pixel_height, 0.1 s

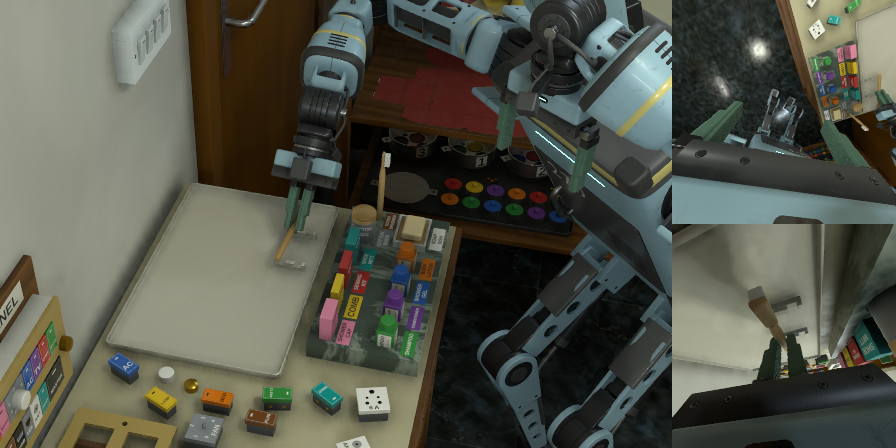R -39 1203 1426, -20 77 -60, 94 -1 -33, 10. L 291 821 1111, -1 100 0, -68 -1 73, 110. Base. Camera 1255, 2 64 76, 100 -3 0

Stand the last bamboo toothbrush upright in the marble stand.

R301211070522525489497 L539160434
